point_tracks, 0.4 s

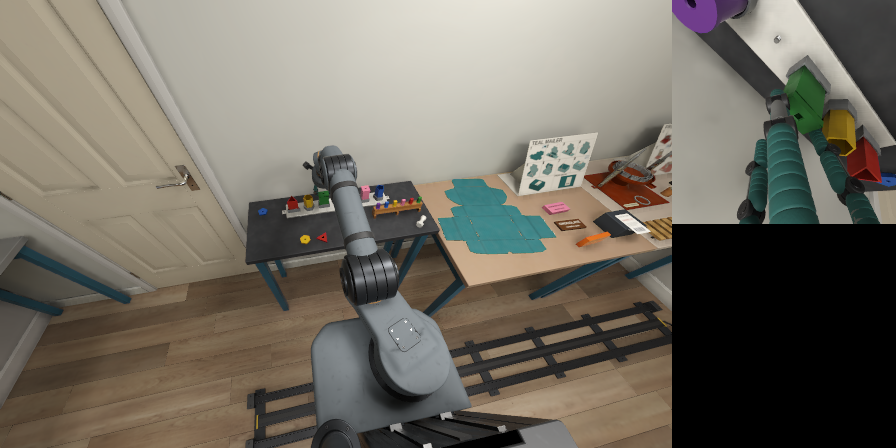R -65 -172 1110, -8 20 98, 18 97 -18, 60. Base. Head -9 52. Camera 883, 0 -61 -79
0: (322.5, 178.7, 0.993)
1: (320.5, 180.7, 1.118)
2: (323.1, 195.8, 1.103)
base: (0.000, 0.000, 0.000)
head: (-0.163, 0.909)

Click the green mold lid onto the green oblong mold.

0: (322.5, 181.3, 1.003)
1: (320.6, 183.9, 1.127)
2: (323.0, 197.0, 1.114)
